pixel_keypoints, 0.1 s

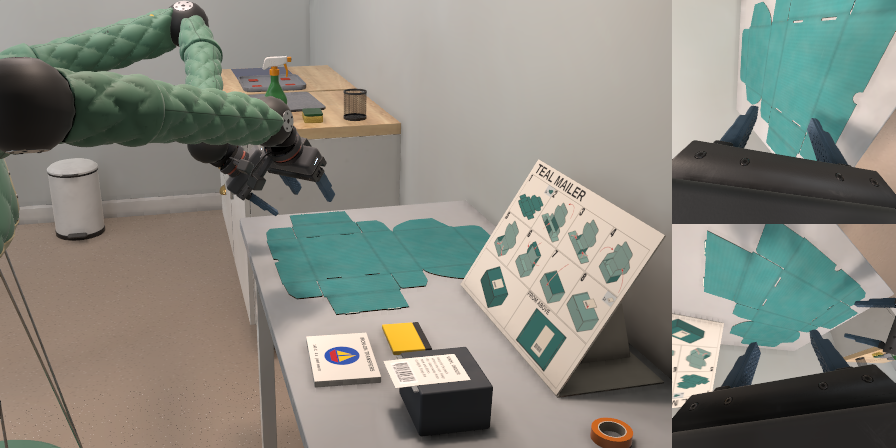R -47 -65 1518, 35 55 76, -83 -19 52, 70. L -116 -61 1733, 75 54 37, -63 76 16, 70. Base. Camera 700, 0 -93 -36

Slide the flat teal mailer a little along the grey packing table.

R451392500 L405412500435481500460435500 B475511512
